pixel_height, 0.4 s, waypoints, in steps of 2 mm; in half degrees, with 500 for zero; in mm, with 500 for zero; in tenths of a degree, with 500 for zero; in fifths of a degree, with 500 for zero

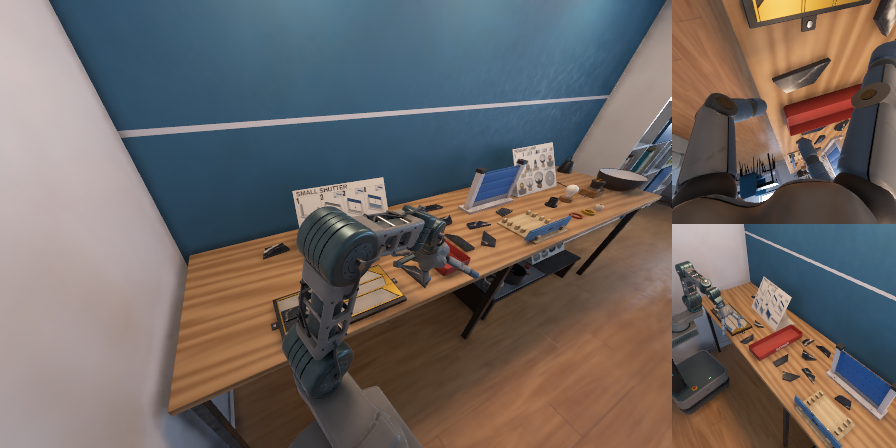R 315 531 534, 39 84 37, 40 -52 76, 68, tips 0 -44 158, 124 0 138, 0 43 158, -124 0 138. Base. Head -34 34. Camera 1431, 0 57 82, 100 0 0

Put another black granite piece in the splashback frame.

R430264450500500500501t500501500i500500500m500501500r500500500 B546502563
